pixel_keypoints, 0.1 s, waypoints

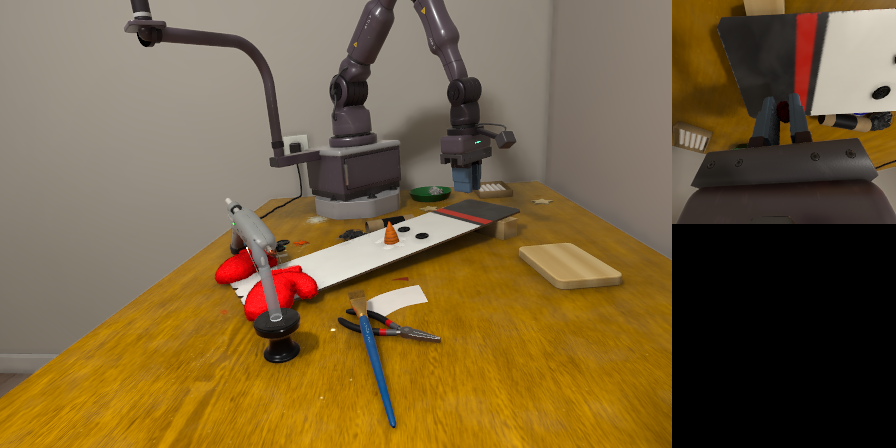R 268 -81 807, 13 95 30, -81 28 -52, 15. Camera 1023, -10 -95 -28

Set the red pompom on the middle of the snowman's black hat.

R638368517642453512634458516
